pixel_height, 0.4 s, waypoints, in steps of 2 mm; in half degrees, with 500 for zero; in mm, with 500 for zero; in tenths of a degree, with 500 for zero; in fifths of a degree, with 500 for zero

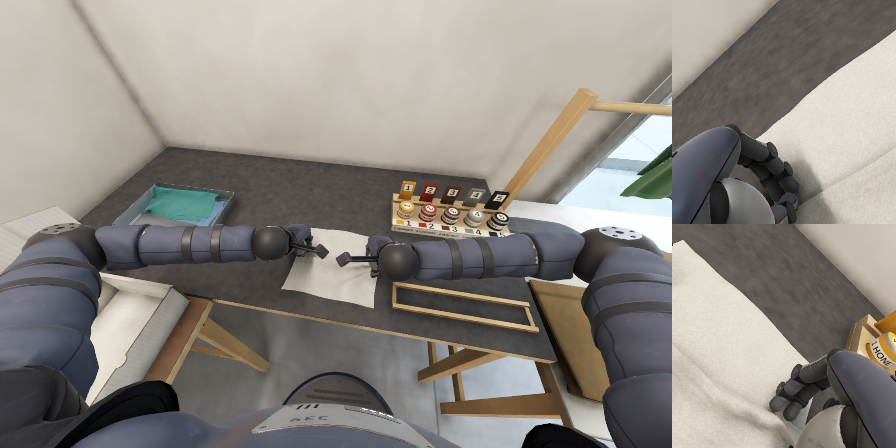R 103 560 324, 0 100 2, 2 -2 100, 35, tips 15 15 124, 24 66 125, 6 65 125, -10 40 65, -22 39 59. L -94 563 365, 1 100 2, -22 2 -98, 0, tips 17 -46 119, 23 -59 123, 6 -60 122, -10 -40 59, -21 -40 54. Base. Head 5 50. Camera 1436, 0 76 64, 100 0 0

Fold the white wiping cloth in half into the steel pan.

R371263437501500500466t502525495i499489497m500489496r500500498l501500498 L303251436500500500507t499507504i500499501m500499502r500499498l500499498 B500500499 E501500
